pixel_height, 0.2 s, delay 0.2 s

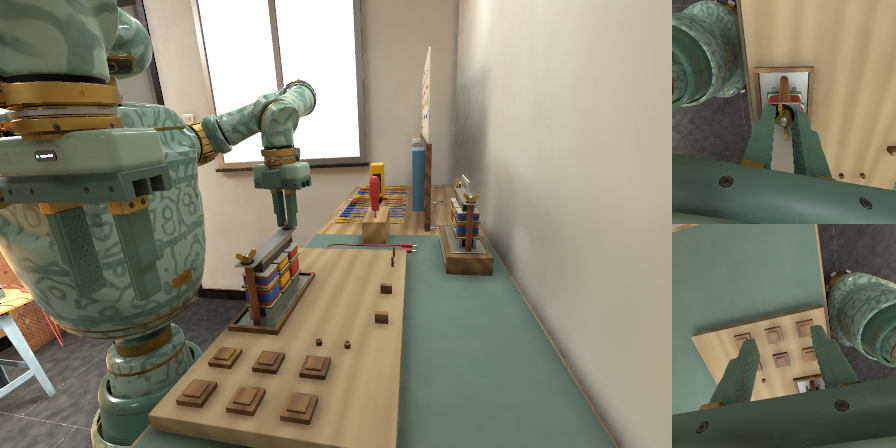R -193 112 247, 0 100 0, -97 0 23, 49. L -117 185 659, 0 100 0, 89 0 -45, 17. Base. Camera 348, -2 29 96, 100 7 0

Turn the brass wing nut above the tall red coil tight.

R116280236 L286220162500519500491 B500500500
